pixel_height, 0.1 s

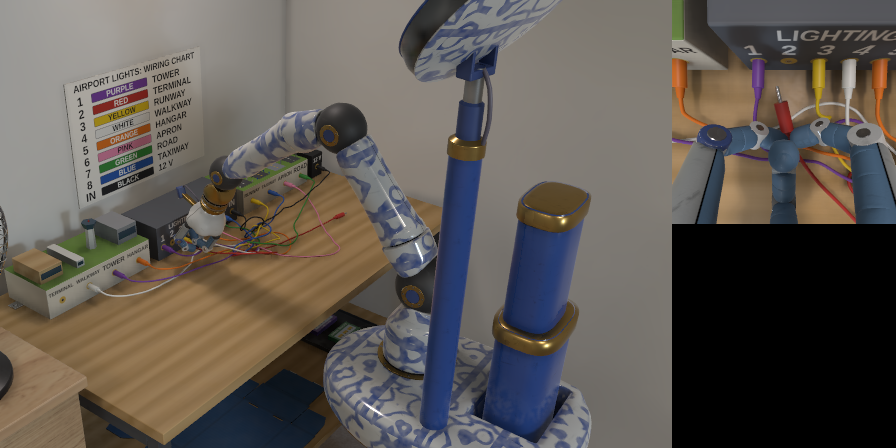R -298 924 1608, -36 90 23, 86 23 45, 10, tips 0 -5 131, 11 9 132, 18 -10 95. Base. Camera 960, 2 46 89, 100 -4 0

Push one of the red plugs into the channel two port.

R191254021502502502490t500504497i498496498m500500500 B500500500
